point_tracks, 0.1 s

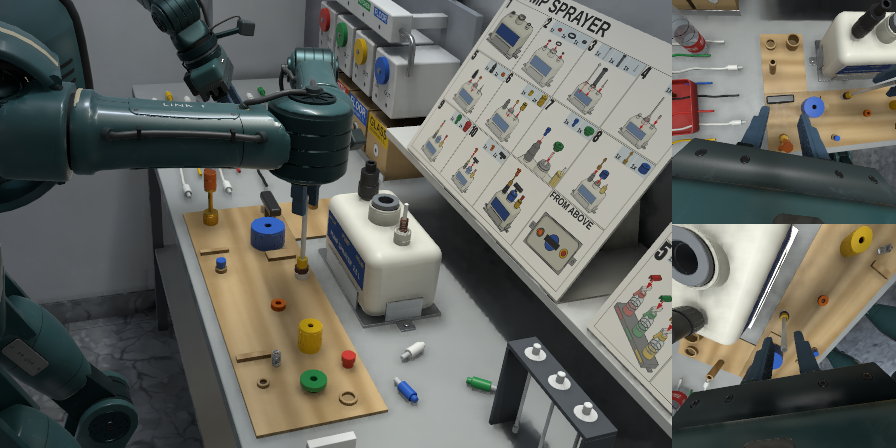R -47 -34 1143, -7 86 50, -46 42 -78, 28. L -161 -176 1273, 44 76 48, 5 52 -86, 40. Base. Camera 689, 7 -86 -50
0: (308.3, 128.2, 1.083)
1: (312.1, 194.6, 1.162)
2: (296.4, 207.2, 1.124)
10: (204.1, 58.9, 1.215)
11: (239.7, 127.0, 1.247)
12: (241.7, 112.9, 1.299)
base: (0.000, 0.000, 0.000)

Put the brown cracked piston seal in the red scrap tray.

0: (309.6, 123.3, 1.078)
1: (314.5, 189.2, 1.161)
2: (294.6, 203.5, 1.117)
10: (204.1, 58.9, 1.215)
11: (239.7, 127.1, 1.248)
12: (241.7, 113.0, 1.299)
